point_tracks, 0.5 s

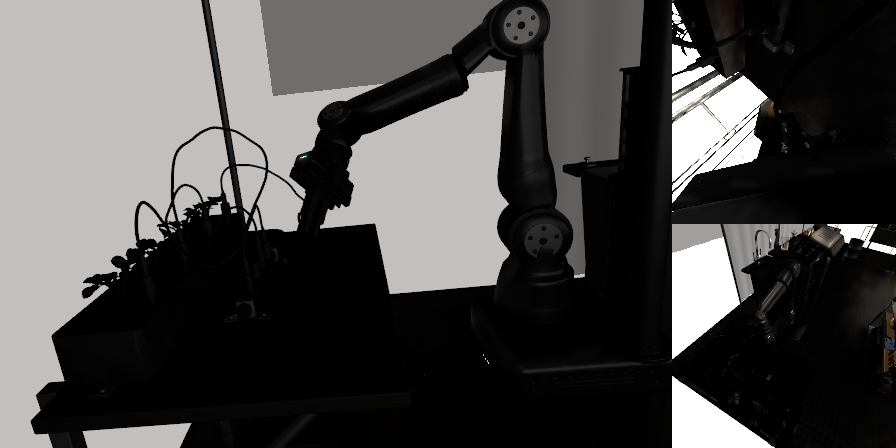R -45 8 769, -24 86 -46, 62 50 61, 10. Base. Camera 348, -11 -96 -27
0: (325.5, 168.9, 0.824)
1: (301.5, 223.3, 0.760)
2: (313.5, 232.2, 0.779)
base: (0.000, 0.000, 0.000)

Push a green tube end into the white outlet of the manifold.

0: (322.6, 161.9, 0.821)
1: (284.6, 218.1, 0.794)
2: (290.0, 222.5, 0.811)
base: (0.000, 0.000, -0.001)
